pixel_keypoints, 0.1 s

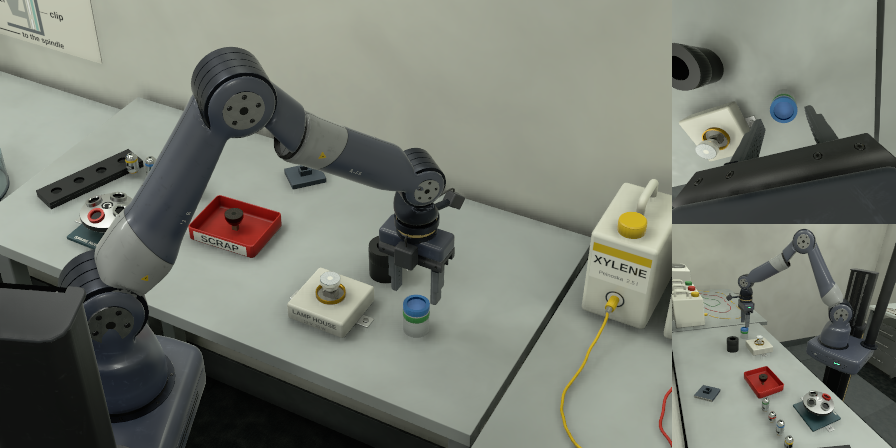R 129 104 1806, 4 78 63, 86 30 -42, 60. Base. Camera 2150, -3 -78 -62

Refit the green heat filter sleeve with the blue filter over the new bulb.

R579522507557595506600619506 B500500500
